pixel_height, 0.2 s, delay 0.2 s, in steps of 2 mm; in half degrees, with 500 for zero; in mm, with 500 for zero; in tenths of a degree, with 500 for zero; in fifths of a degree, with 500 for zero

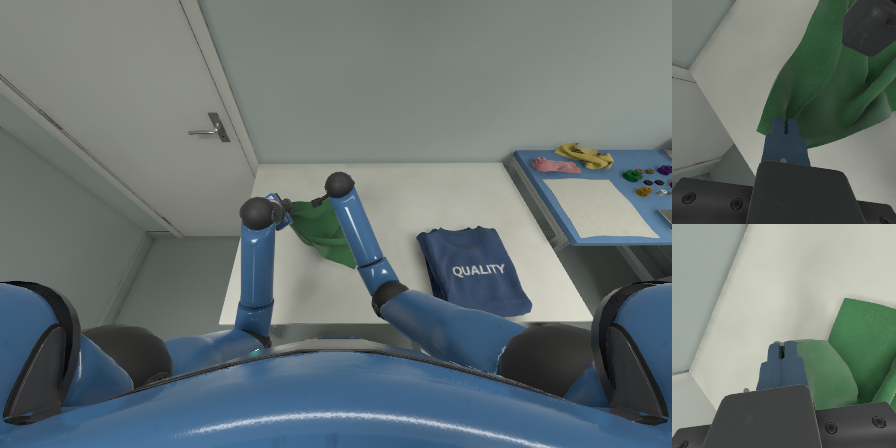R 23 619 542, 6 78 62, 65 44 -62, 4. L -158 583 424, 6 79 61, 54 49 -68, 2. Base. Head 0 57. Camera 1632, 0 84 54, 100 0 0

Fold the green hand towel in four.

R353179527510517513496 L291192542512515510498 B500500500 E501500
